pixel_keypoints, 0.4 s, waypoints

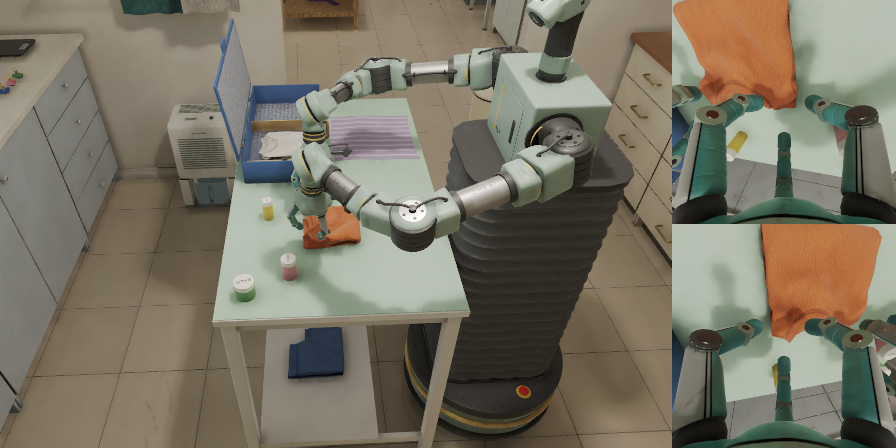R -56 -91 1510, 1 87 49, -43 45 -78, 55, tips 0 -35 146, 31 17 147, -31 18 147. L -57 4 1405, -1 60 80, 51 69 -51, 54, tips 0 35 147, 30 -17 147, -31 -17 146. Base. Camera 1855, -1 -75 -66

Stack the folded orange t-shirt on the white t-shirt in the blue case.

R478420525485468523473485524t500500500i500500500m500500500 L476483535483537534472510531t500500500i500500500m500500500 B500500500
